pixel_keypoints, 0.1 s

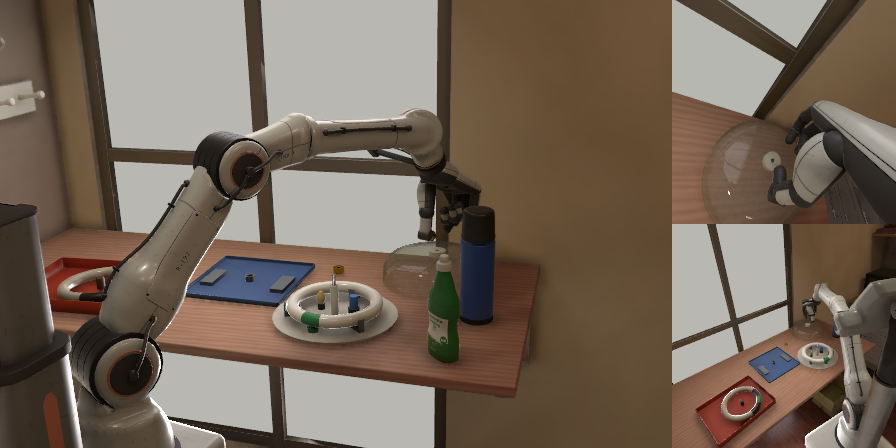R 226 29 1691, 1 95 31, 62 -25 74, 28, tips 23 32 155, 23 101 156, 9 62 106, -14 57 94, -30 56 85. Base. Camera 1433, -3 -95 -31

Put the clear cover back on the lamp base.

R604441501597523502607516499t500500500i500500500m500500500r500500500l500500500 B500500500
